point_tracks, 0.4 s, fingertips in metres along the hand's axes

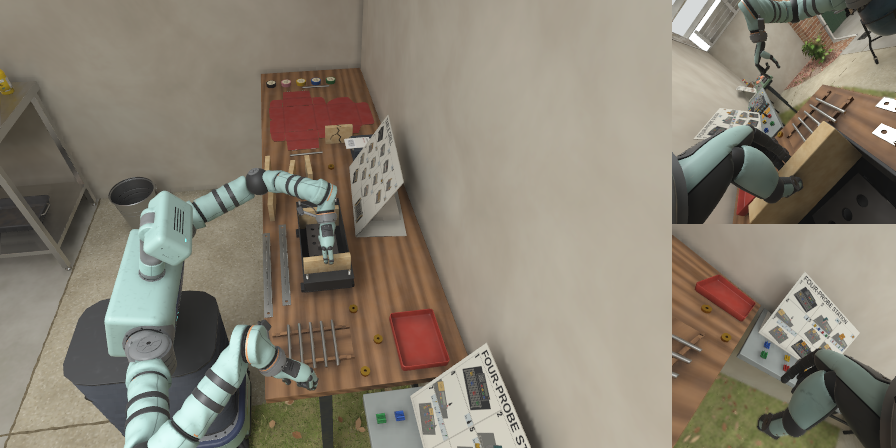R -84 379 995, 0 70 72, 98 16 -15, 31, tips 13 9 104, 13 69 105, 5 37 62. L -28 106 1310, 4 77 63, -16 -62 77, 14, tips 13 -25 104, 18 -52 105, 4 -52 105. Base. Camera 2026, 0 -70 -72
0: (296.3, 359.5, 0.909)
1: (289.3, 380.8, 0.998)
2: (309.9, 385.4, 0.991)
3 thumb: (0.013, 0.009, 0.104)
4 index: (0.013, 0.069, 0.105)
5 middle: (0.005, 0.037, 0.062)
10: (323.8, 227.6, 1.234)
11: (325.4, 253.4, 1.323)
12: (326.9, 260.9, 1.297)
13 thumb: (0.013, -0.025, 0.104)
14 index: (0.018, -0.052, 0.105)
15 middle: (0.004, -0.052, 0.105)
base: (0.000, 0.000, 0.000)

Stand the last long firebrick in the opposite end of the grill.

0: (295.9, 359.1, 0.909)
1: (288.9, 380.4, 0.998)
2: (309.6, 385.1, 0.991)
3 thumb: (0.013, 0.010, 0.104)
10: (323.5, 235.5, 1.263)
11: (325.7, 262.4, 1.344)
12: (326.5, 266.7, 1.328)
13 thumb: (0.015, -0.051, 0.093)
14 index: (0.017, -0.037, 0.099)
15 middle: (0.004, -0.043, 0.101)
